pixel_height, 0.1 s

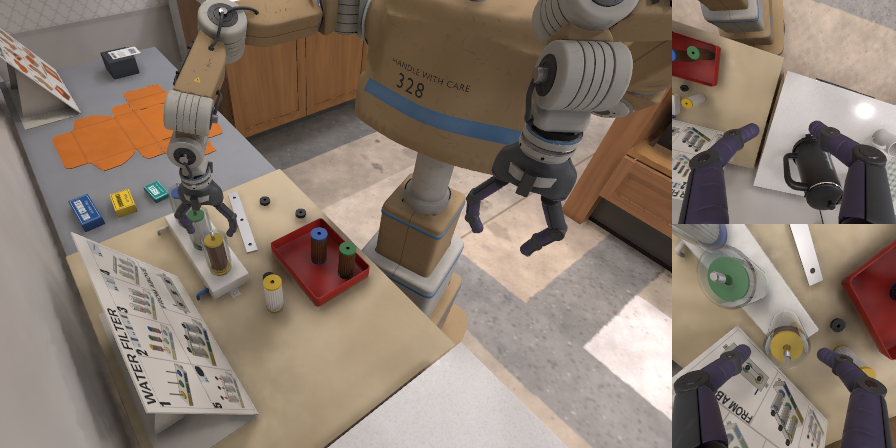R -263 717 655, 0 100 0, 100 0 -6, 72, tips 0 -45 146, 0 44 146. L 249 426 393, 0 100 0, 83 0 -56, 54, tips 0 35 146, 0 -35 147. Base. Camera 888, 3 72 69, 100 -4 0

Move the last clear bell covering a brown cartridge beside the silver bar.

R212237147500500500499t500500500i500500500 L502234462500500500501t500500500i500500500 B500500500
